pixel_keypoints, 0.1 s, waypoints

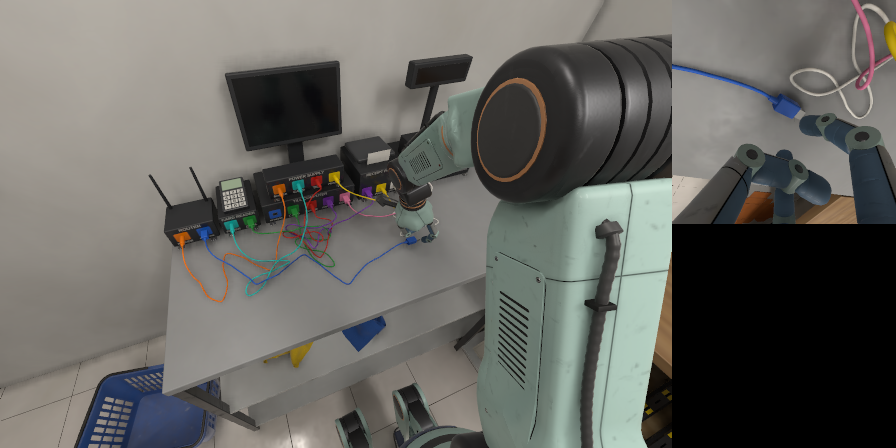R 221 32 726, 28 56 78, 86 -51 6, 36, tips 0 29 102, 22 12 146, -21 13 146. Base. Head -21 47. Camera 603, 0 -68 -73

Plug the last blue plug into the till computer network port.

R574478507566524506585508506t500500500i500500500m500501499 B500501500 E503500
